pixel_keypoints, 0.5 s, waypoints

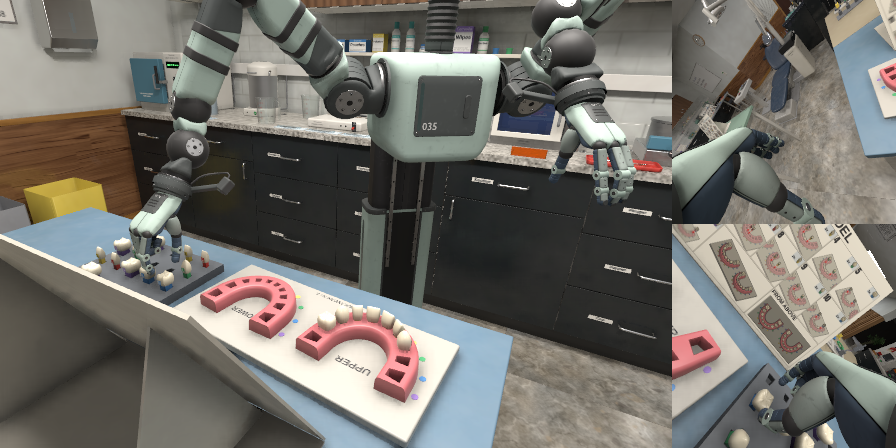R -296 66 666, -1 92 39, -48 34 -81, 23, tips 13 15 105, 12 64 105, 6 37 62, -8 34 55. L 352 -54 565, -2 92 39, -20 -39 90, 81, tips 13 10 103, 18 -89 104, 3 -89 105, -11 -90 102. Base. Camera 395, 2 -92 -39

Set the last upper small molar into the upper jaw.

R318480517338568512320583519t500500500m500500499r500500500 L763315500 B500500500
